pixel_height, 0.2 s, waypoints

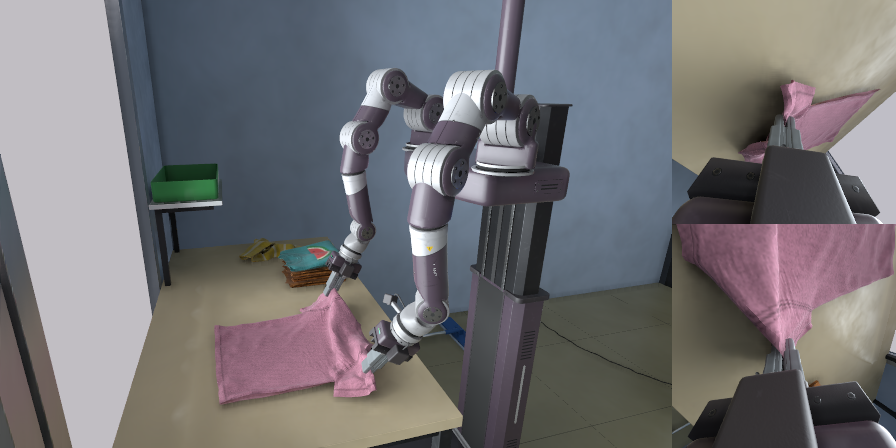R -20 583 1145, -46 88 -13, -85 -47 -23, 6. L 75 583 784, -53 82 22, -84 -48 -23, 3. Base. Camera 639, 0 30 95, 100 0 0

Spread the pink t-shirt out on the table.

R331295043499500505499 L372370042498499505497 B500500500
